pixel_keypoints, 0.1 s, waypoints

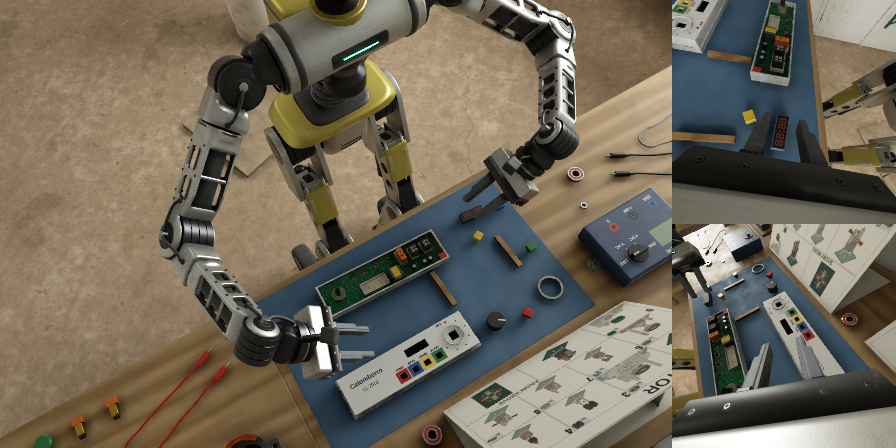R 47 207 992, 80 13 58, 19 87 -46, 34. L 289 -38 1188, -63 59 51, -39 -80 45, 36. Base. Camera 1958, -9 -46 -89

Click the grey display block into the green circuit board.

R469674500 L680426516 B500500500
